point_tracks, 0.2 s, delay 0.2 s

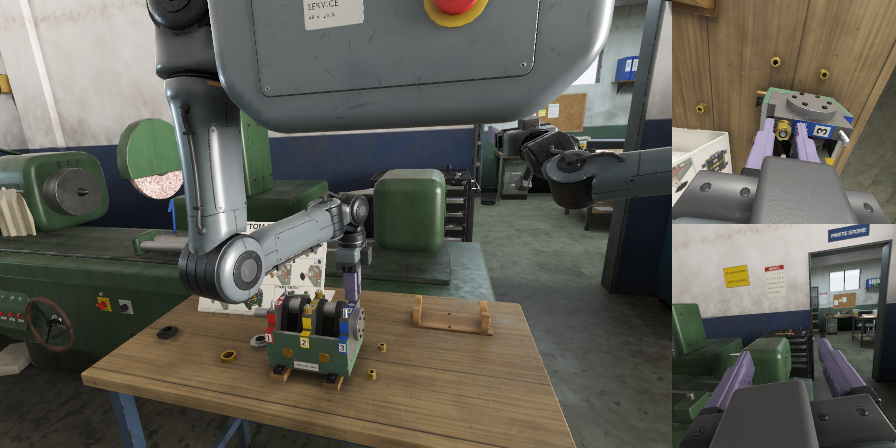R 414 -222 826, 10 -46 88, 98 -11 -17, 80. L 41 165 854, 5 96 27, -30 28 -91, 25. Base. Camera 1370, -5 -96 -28
0: (530.9, 141.7, 0.720)
1: (488.7, 131.9, 0.834)
2: (534.0, 125.4, 0.817)
10: (350.1, 244.2, 0.821)
11: (349.6, 295.1, 0.833)
12: (354.3, 286.7, 0.875)
base: (0.000, 0.000, 0.000)

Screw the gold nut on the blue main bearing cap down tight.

0: (531.0, 141.7, 0.720)
1: (488.8, 131.9, 0.834)
2: (534.1, 125.4, 0.817)
10: (350.6, 243.9, 0.822)
11: (358.3, 293.7, 0.837)
12: (346.7, 287.3, 0.872)
